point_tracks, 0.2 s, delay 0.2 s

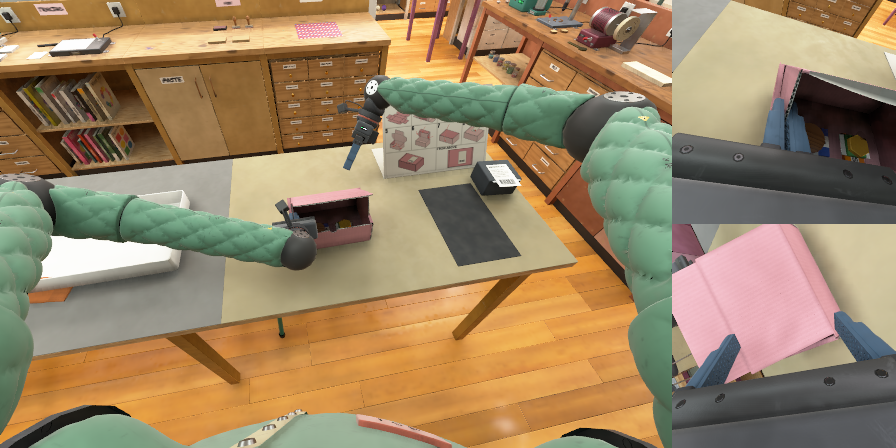R 39 -184 861, -39 86 33, 10 -32 94, 110. L -123 -19 830, -17 -37 91, 98 -16 12, 2. Base. Head 2 50. Camera 750, 0 -63 -77
0: (365.2, 122.9, 0.822)
1: (346.7, 164.5, 0.800)
2: (349.3, 159.5, 0.923)
10: (294.4, 233.4, 0.721)
11: (296.4, 215.9, 0.831)
12: (288.7, 217.1, 0.828)
base: (0.000, 0.000, 0.000)
head: (0.039, 0.873)

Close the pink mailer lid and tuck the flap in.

0: (326.2, 136.7, 0.869)
1: (329.9, 176.5, 0.823)
2: (325.9, 177.2, 0.950)
10: (293.9, 233.4, 0.721)
11: (295.5, 216.0, 0.832)
12: (288.6, 217.1, 0.829)
base: (0.000, 0.000, 0.001)
